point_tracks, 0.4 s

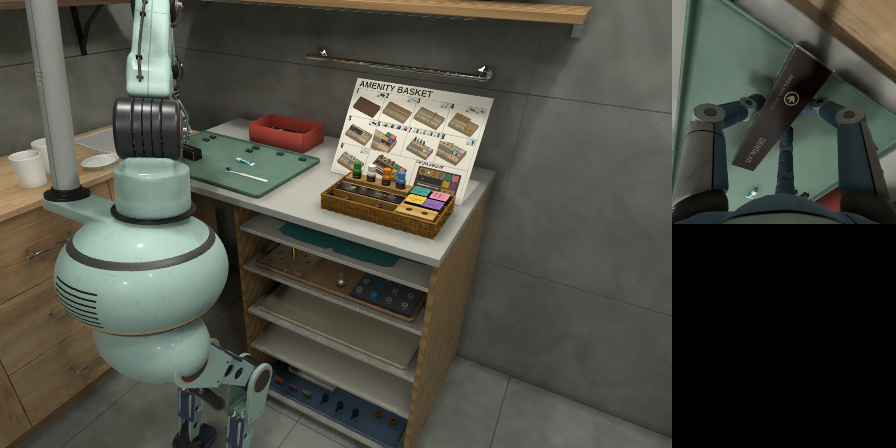R -543 -270 1503, -9 86 50, 50 -39 77, 40, tips 0 -32 146, 21 15 145, -20 15 145. Base. Camera 1390, 2 -87 -50
0: (169.2, 106.8, 1.443)
1: (165.7, 144.7, 1.480)
2: (179.6, 140.1, 1.526)
3: (0.000, -0.032, 0.146)
4: (0.021, 0.015, 0.145)
5: (-0.020, 0.015, 0.145)
base: (0.000, 0.000, 0.000)

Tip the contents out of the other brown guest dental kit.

0: (170.2, 107.3, 1.441)
1: (168.4, 144.7, 1.484)
2: (178.8, 141.2, 1.519)
3: (0.000, -0.022, 0.143)
4: (0.016, 0.009, 0.142)
5: (-0.015, 0.009, 0.143)
